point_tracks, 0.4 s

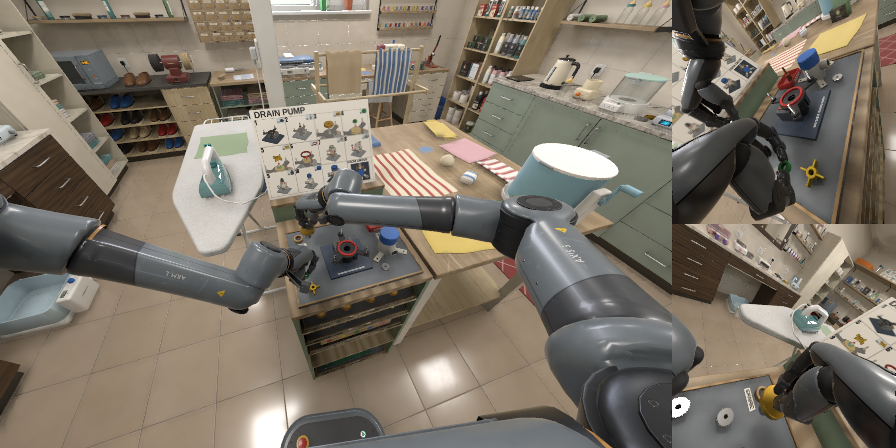R -92 1 706, -10 65 75, -85 -45 28, 0, tips 17 38 123, 24 53 125, 6 51 125, -13 41 60. L -87 146 631, 0 70 71, -38 66 -65, 4, tips 18 -33 107, 25 -61 109, 6 -46 63, -14 -43 56. Base. Head -6 46. Camera 619, 0 -70 -71
0: (305.9, 195.0, 0.616)
1: (308.5, 224.8, 0.703)
2: (303.4, 222.0, 0.709)
3: (0.017, 0.038, 0.123)
4: (0.024, 0.053, 0.125)
5: (0.006, 0.051, 0.125)
6: (-0.013, 0.041, 0.060)
10: (299.3, 248.2, 0.546)
11: (302.0, 278.2, 0.624)
12: (306.0, 271.5, 0.639)
13: (0.018, -0.033, 0.107)
14: (0.025, -0.061, 0.109)
15: (0.006, -0.046, 0.063)
16: (-0.014, -0.043, 0.056)
base: (0.000, 0.000, 0.000)
head: (-0.111, 0.794)

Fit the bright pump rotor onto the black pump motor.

0: (326.0, 194.9, 0.576)
1: (326.4, 226.7, 0.663)
2: (321.2, 223.2, 0.670)
3: (0.017, 0.043, 0.122)
4: (0.024, 0.050, 0.124)
5: (0.006, 0.049, 0.123)
10: (299.4, 248.3, 0.546)
11: (302.3, 277.8, 0.625)
12: (305.7, 272.0, 0.638)
13: (0.019, -0.037, 0.105)
14: (0.025, -0.056, 0.106)
16: (-0.013, -0.043, 0.056)
head: (-0.113, 0.794)
